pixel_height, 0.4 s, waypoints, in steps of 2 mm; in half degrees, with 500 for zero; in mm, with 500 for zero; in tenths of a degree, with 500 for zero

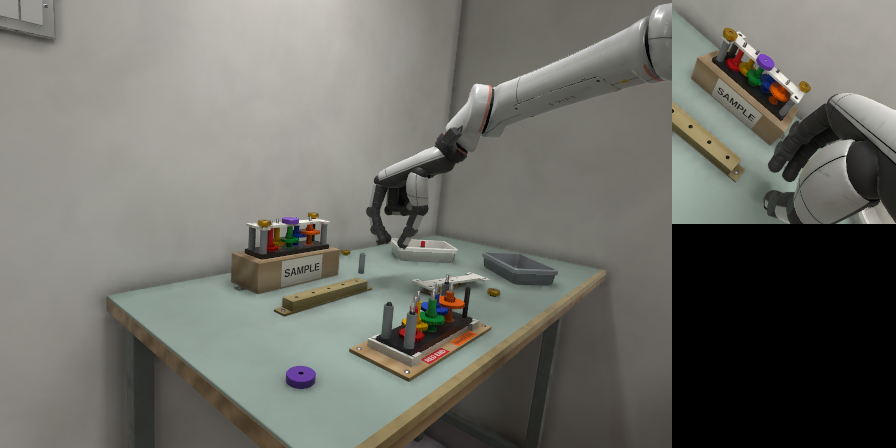R 128 155 810, -4 100 2, -82 -5 57, 21, tips 21 45 177, 34 87 178, 9 88 178, -14 57 94, -30 55 85. Base. Camera 1065, 1 17 99, 100 -7 0

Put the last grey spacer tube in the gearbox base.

R365233447501527500501t500500500i500500500m500500500r500500500l501500500 B500500500
